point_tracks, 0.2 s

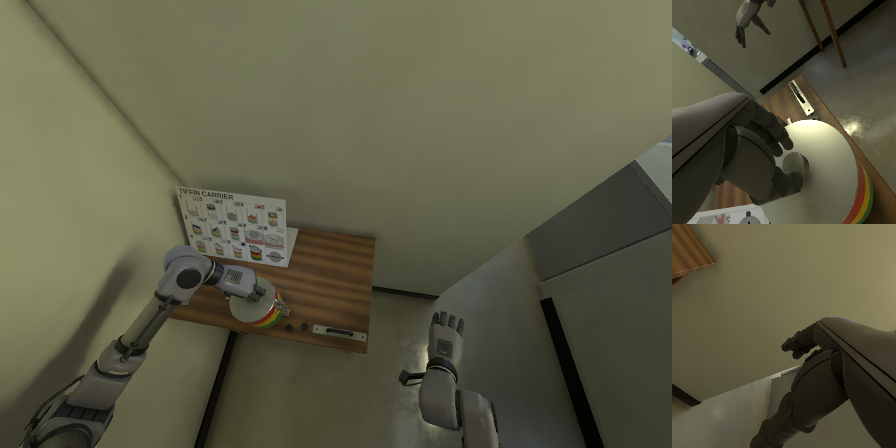R 303 331 656, 45 33 83, 18 -94 28, 96, tips 15 -12 123, 26 105 124, 5 106 125, -16 106 122, -40 102 103. L -266 220 686, -2 53 85, -99 -11 5, 28, tips 16 -25 124, 22 -68 125, 5 -68 125, -12 -43 56, -28 -40 51. Base. Head 12 58. Camera 886, 0 -54 -84
0: (435.4, 340.1, 0.556)
1: (437.4, 358.0, 0.639)
2: (439.4, 315.0, 0.672)
3: (0.015, -0.012, 0.123)
4: (0.026, 0.105, 0.124)
5: (0.005, 0.106, 0.125)
6: (-0.016, 0.106, 0.122)
7: (-0.040, 0.102, 0.103)
10: (233.9, 283.0, 0.584)
11: (240.4, 294.0, 0.687)
12: (255.8, 296.0, 0.684)
13: (0.016, -0.025, 0.124)
14: (0.022, -0.068, 0.125)
15: (0.005, -0.068, 0.125)
16: (-0.012, -0.043, 0.056)
17: (-0.028, -0.040, 0.051)
base: (0.000, 0.000, 0.000)
head: (0.206, 1.004)

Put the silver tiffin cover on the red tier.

0: (435.2, 340.1, 0.556)
1: (437.2, 358.0, 0.639)
2: (439.2, 315.0, 0.672)
10: (232.7, 277.5, 0.567)
11: (237.2, 291.3, 0.667)
12: (257.7, 290.1, 0.670)
13: (0.015, -0.019, 0.124)
14: (0.023, -0.074, 0.125)
15: (0.005, -0.075, 0.125)
16: (-0.012, -0.041, 0.060)
17: (-0.027, -0.039, 0.054)
